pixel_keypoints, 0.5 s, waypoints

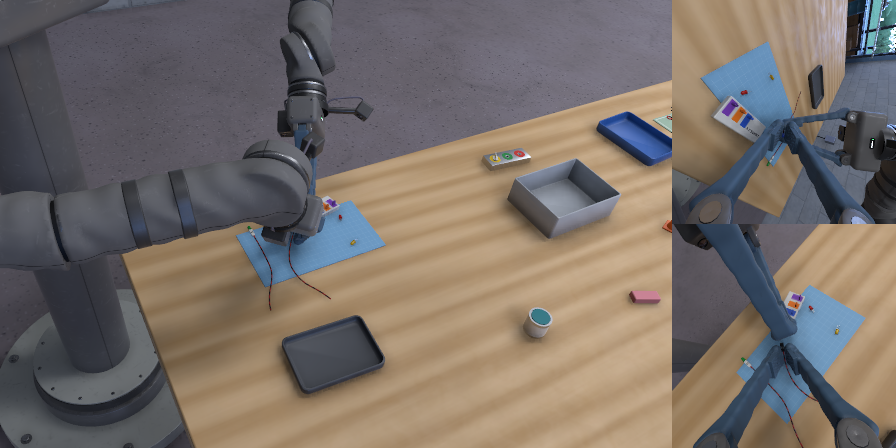R -66 11 917, 3 23 97, 96 26 -9, 4. L -47 -30 928, 0 99 -16, -11 -16 -98, 3. Camera 683, 9 -71 -70

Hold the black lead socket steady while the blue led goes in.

R448481500451507500463511500 L470363498467472501469475496
